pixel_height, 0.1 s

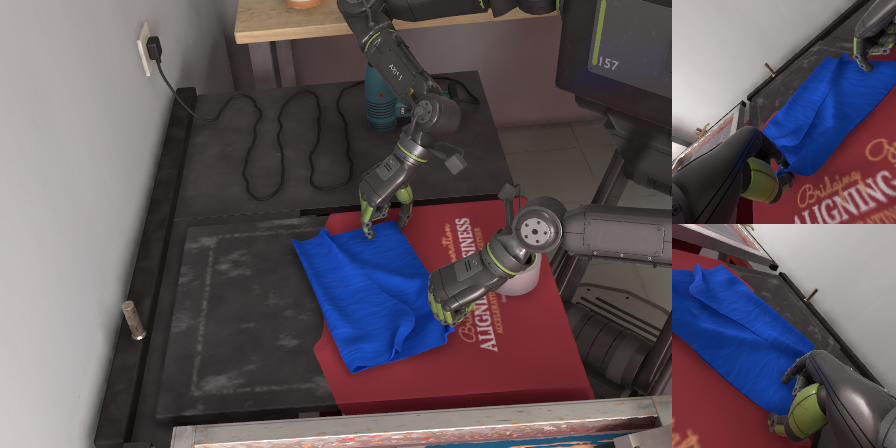R 13 930 1025, -2 100 0, -91 -2 -41, 28, tips 15 17 124, 15 77 125, 7 43 74, -10 40 66, -22 39 60. L 101 902 781, -6 100 -1, 100 6 5, 0, tips 16 -40 123, 16 -57 124, 7 -45 63, -10 -43 56, -22 -42 51. Camera 946, -6 66 74, 100 8 0

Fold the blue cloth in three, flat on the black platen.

R386227014500500500483t501514498i501487498m500500497r500500497l501500498 L450317044t501490496i502510496m500500500r500501500l501501501
